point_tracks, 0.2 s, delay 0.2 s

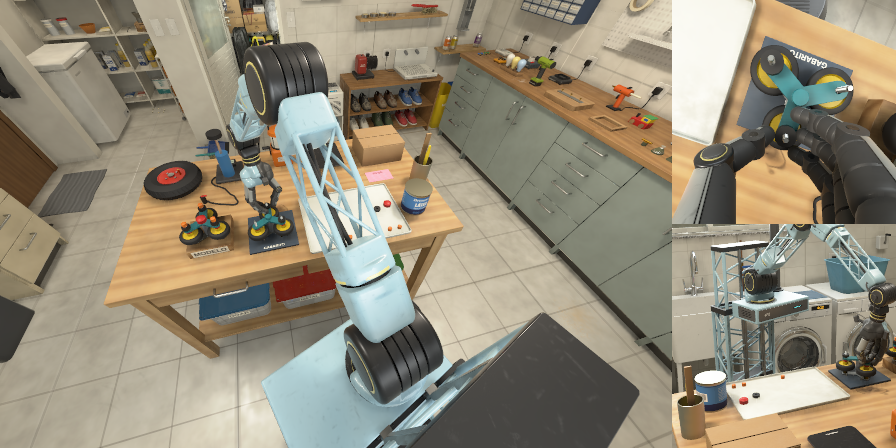R -272 -79 1018, 12 78 62, -85 40 -34, 27, tips 0 -25 176, 30 17 178, 0 26 178, -30 17 178. Camera 1711, 0 -65 -76
0: (256.5, 175.9, 0.944)
1: (271.4, 200.7, 1.026)
2: (260.1, 205.3, 1.010)
3: (0.000, -0.025, 0.176)
4: (0.030, 0.017, 0.178)
5: (0.000, 0.026, 0.178)
6: (-0.030, 0.017, 0.178)

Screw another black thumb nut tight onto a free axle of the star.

0: (257.4, 175.6, 0.945)
1: (272.1, 200.6, 1.027)
2: (261.0, 204.9, 1.011)
3: (0.000, -0.024, 0.175)
4: (0.030, 0.009, 0.178)
5: (0.000, 0.025, 0.178)
6: (-0.030, 0.009, 0.178)
